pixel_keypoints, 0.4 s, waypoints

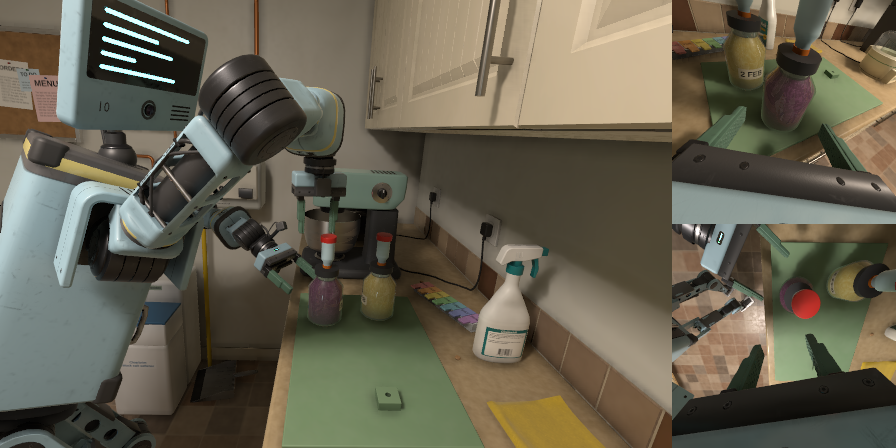R -43 6 753, -6 96 27, 96 -2 28, 59. L -92 150 891, 75 58 -33, -52 20 -83, 101. Base. Camera 478, 6 -96 -27

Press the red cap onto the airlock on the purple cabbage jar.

R469420430448507430484506436 L428535509 B500500500
